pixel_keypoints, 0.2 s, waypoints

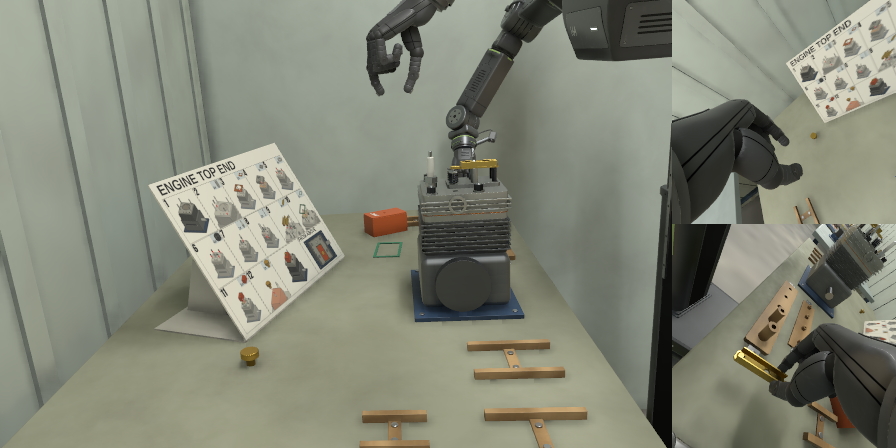R 349 -79 1533, 8 96 28, -17 29 -94, 2, tips 12 29 104, 13 51 105, 6 37 54, -8 34 48, -18 34 44. L 80 -189 810, 8 96 27, 99 -5 -11, 14, tips 12 -21 104, 12 -59 106, 5 -37 62, -8 -33 56, -18 -33 50. Base. Camera 1184, -8 -96 -27

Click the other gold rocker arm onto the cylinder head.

R631346461631417459632419463t501513495i502486495m500500500r500501499l500500500 L552155500572292500543295500t500500500i500501500m500500500l500500499 B500500500
